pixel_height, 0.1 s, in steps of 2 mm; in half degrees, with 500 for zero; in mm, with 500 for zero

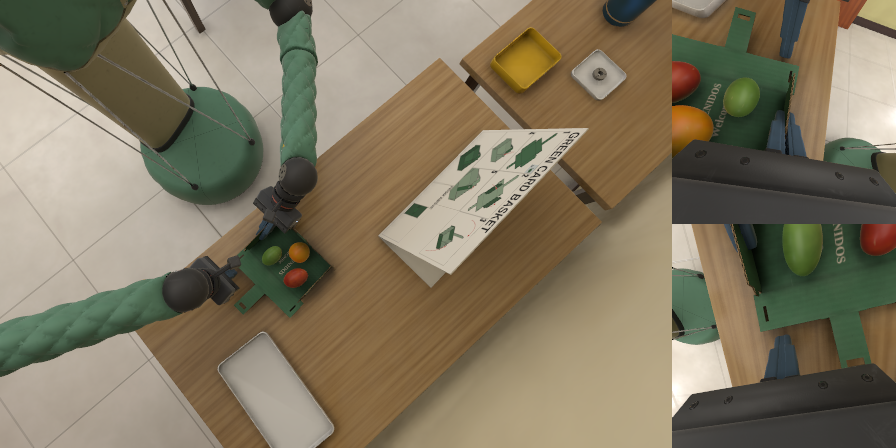R -265 956 21, 16 97 17, 73 0 -69, 0. L -188 956 125, -51 67 -54, -73 0 69, 1. Camera 1759, 0 99 16, 100 0 0

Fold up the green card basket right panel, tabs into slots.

R232272398500500500500 L261233401500500500499
